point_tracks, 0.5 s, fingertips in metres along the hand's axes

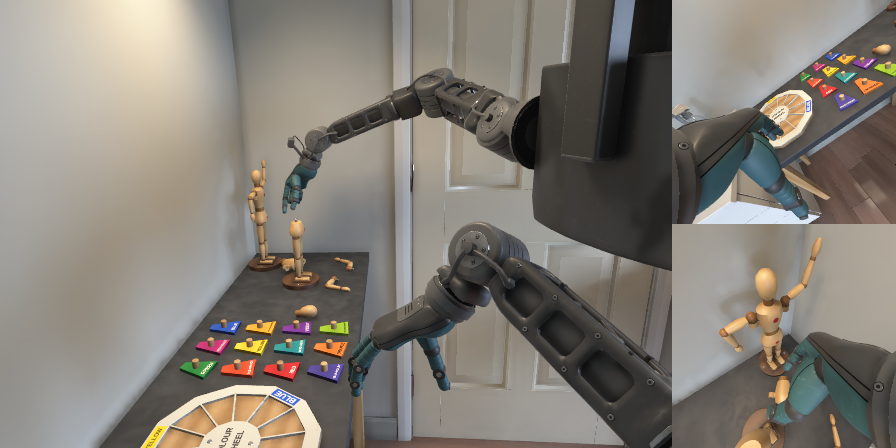R -141 -50 1306, -18 96 -20, -43 10 90, 39, tips 15 10 124, 15 84 125, 6 43 74, -10 40 66. L 91 219 611, 5 95 31, 99 0 -16, 96, tips 15 12 123, 21 -106 124, 4 -106 125, -13 -107 122. Camera 524, -5 -96 -28
0: (296.0, 169.1, 1.330)
1: (291.3, 205.2, 1.279)
2: (284.9, 207.9, 1.332)
3 thumb: (0.015, 0.010, 0.124)
4 index: (0.015, 0.084, 0.125)
5 middle: (0.006, 0.043, 0.074)
6 ring: (-0.010, 0.040, 0.066)
10: (399.7, 302.5, 0.574)
11: (442.2, 381.3, 0.601)
12: (358.8, 376.3, 0.620)
13 thumb: (0.015, 0.012, 0.123)
14 index: (0.021, -0.106, 0.124)
15 middle: (0.004, -0.106, 0.125)
16 ring: (-0.013, -0.107, 0.122)

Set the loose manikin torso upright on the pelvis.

0: (304.3, 175.3, 1.352)
1: (289.6, 206.0, 1.288)
2: (288.6, 211.7, 1.343)
3 thumb: (0.016, 0.010, 0.124)
4 index: (0.016, 0.083, 0.125)
5 middle: (0.006, 0.044, 0.073)
10: (399.6, 302.5, 0.574)
11: (442.2, 381.3, 0.601)
12: (358.8, 376.3, 0.620)
